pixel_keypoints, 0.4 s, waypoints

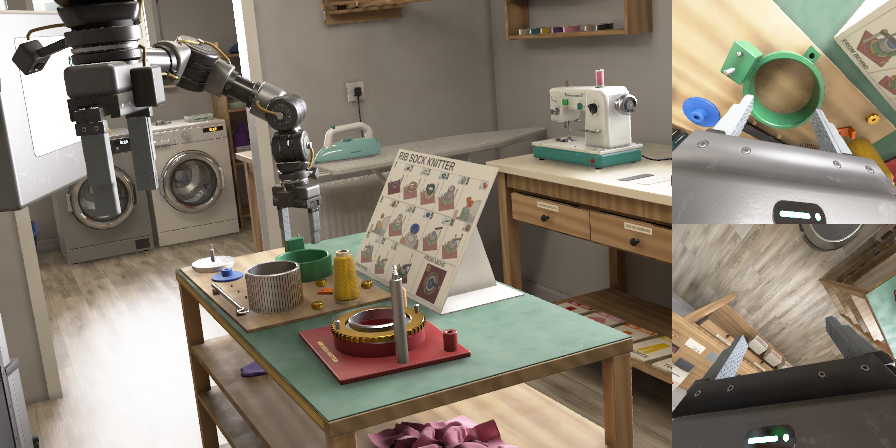R -199 -33 834, 10 97 22, 8 -23 97, 110. L -81 28 1996, 10 97 22, 74 7 -67, 82. Base. Camera 557, -10 -97 -22

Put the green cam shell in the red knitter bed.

R273259500 L459452501481531502449525501 B500500500
